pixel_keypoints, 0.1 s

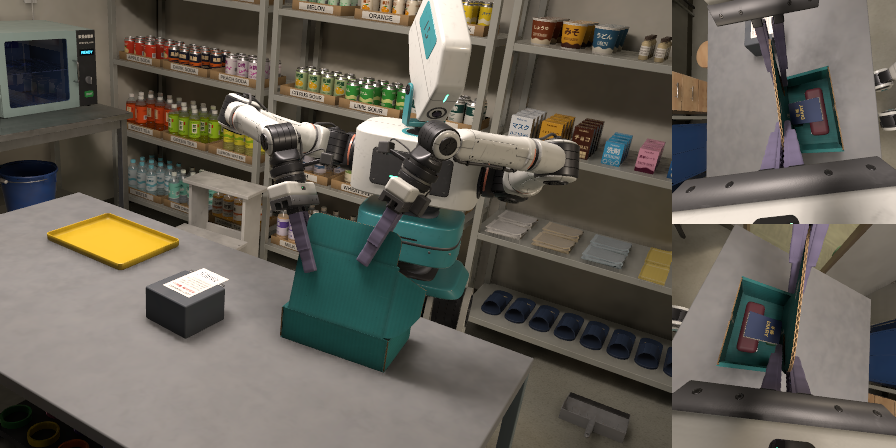R -49 82 1279, 24 97 -5, -37 5 -93, 8. L 57 64 1231, -50 83 23, 38 -3 92, 2. Base. Camera 718, 9 -92 -37

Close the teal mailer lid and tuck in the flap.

R460474500476560497473561503 L561473500532551507524554492 B500500500
